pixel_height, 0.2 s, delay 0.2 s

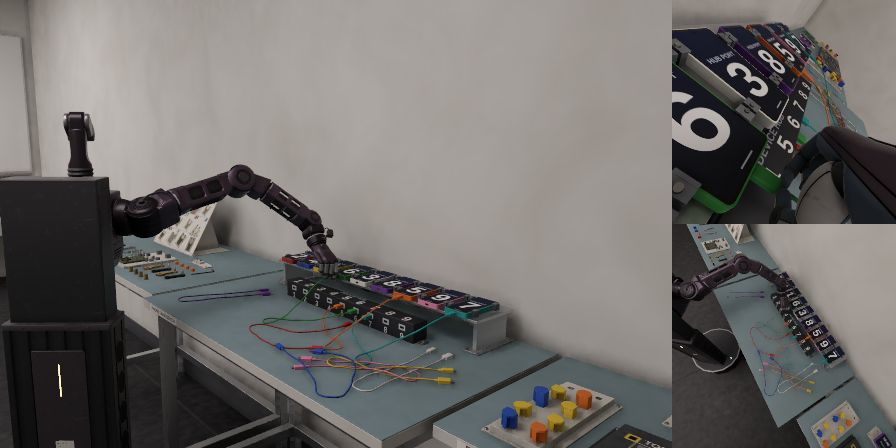R -17 477 1737, 1 100 0, 57 0 -82, 0, tips 12 32 90, 16 44 92, 6 38 53, -8 35 47, -18 35 42. Base. Camera 569, 0 17 99, 100 -1 0

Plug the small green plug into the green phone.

R329279092500499500500t503505496i501496495m500499504r500500503l501499502 B500500500
